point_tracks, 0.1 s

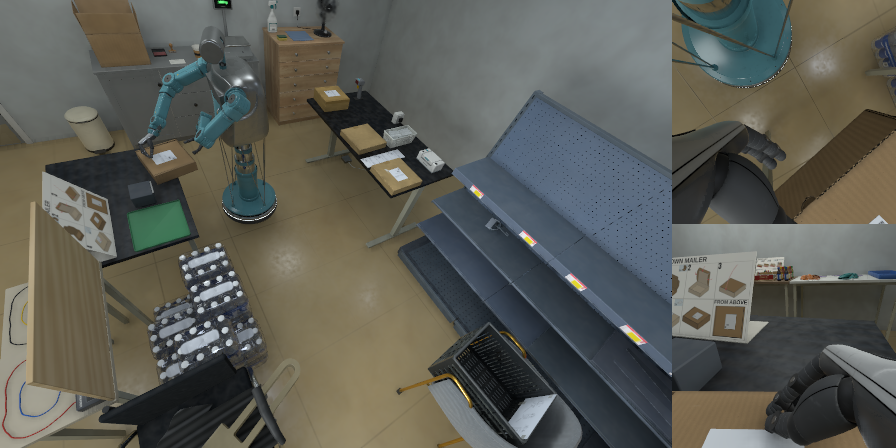R -1169 -426 1711, 20 95 23, -88 28 -39, 0, tips 15 40 125, 21 51 126, 4 45 122. L -980 -514 1834, -73 65 -21, -10 -41 -91, 91, tips 15 6 125, 21 -100 126, 4 -101 126. Base. Camera 2104, 16 -60 -78
0: (142.0, 135.5, 1.683)
1: (150.7, 154.9, 1.715)
2: (147.0, 155.4, 1.707)
3: (0.015, 0.040, 0.125)
4: (0.021, 0.051, 0.126)
5: (0.004, 0.045, 0.122)
10: (204.2, 136.1, 1.859)
11: (184.4, 140.9, 1.783)
12: (194.1, 151.9, 1.884)
13: (0.015, 0.006, 0.125)
14: (0.021, -0.100, 0.126)
15: (0.004, -0.101, 0.126)
base: (0.000, 0.000, 0.000)

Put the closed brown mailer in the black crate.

0: (142.1, 135.8, 1.686)
1: (150.8, 155.2, 1.718)
2: (147.2, 155.7, 1.710)
3: (0.015, 0.044, 0.124)
4: (0.021, 0.048, 0.125)
5: (0.004, 0.049, 0.124)
10: (205.6, 139.3, 1.883)
11: (185.7, 142.1, 1.795)
12: (194.1, 154.3, 1.898)
13: (0.015, 0.012, 0.124)
14: (0.021, -0.106, 0.125)
15: (0.004, -0.106, 0.125)
